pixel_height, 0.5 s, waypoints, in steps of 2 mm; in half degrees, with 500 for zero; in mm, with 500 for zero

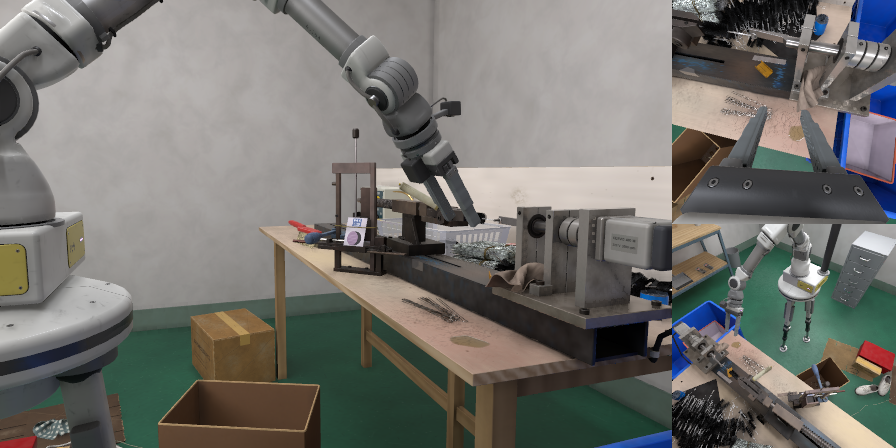R 202 76 799, 51 80 32, 45 7 -89, 49. Camera 1023, 0 11 99, 100 1 0

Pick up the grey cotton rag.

R502246449491518500497
